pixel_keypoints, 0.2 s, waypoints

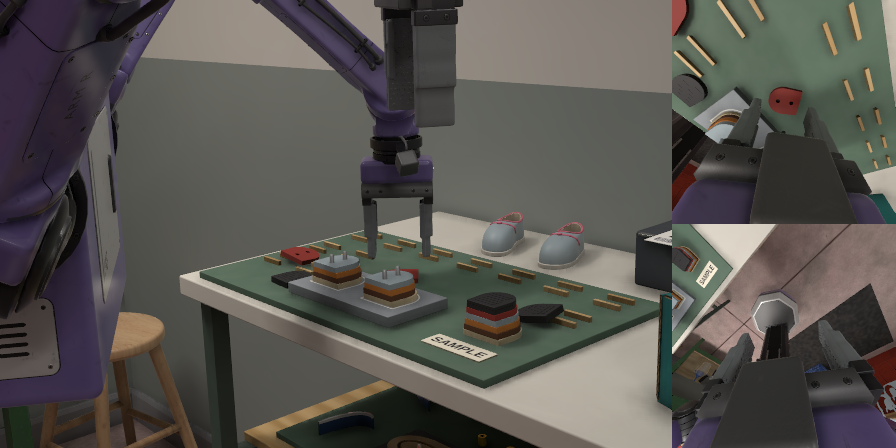R 65 -96 768, 4 97 24, 15 23 -96, 94. L 86 31 1339, 4 97 24, 100 -2 -10, 63. Camera 1274, -4 -97 -24

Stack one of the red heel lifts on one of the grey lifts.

R577110500 L559424504592551504532553504
